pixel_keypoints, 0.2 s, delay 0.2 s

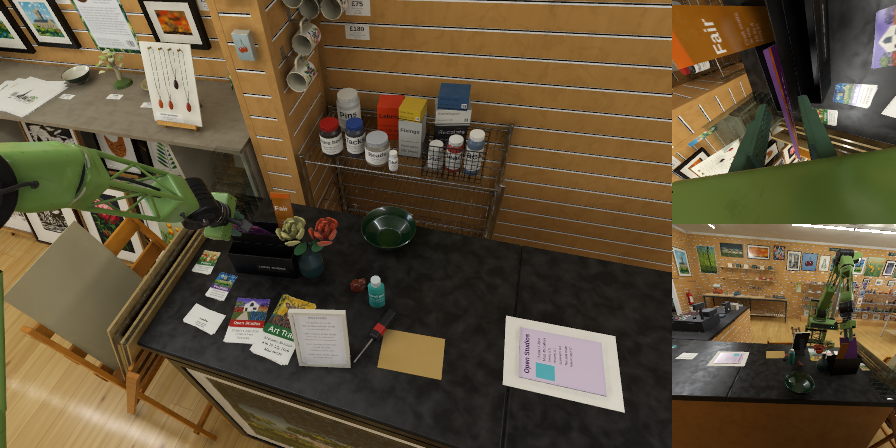R -264 5 1172, 19 20 96, -11 98 -18, 36. Camera 1077, -11 -65 -75

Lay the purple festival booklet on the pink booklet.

R383487500404495497402507503
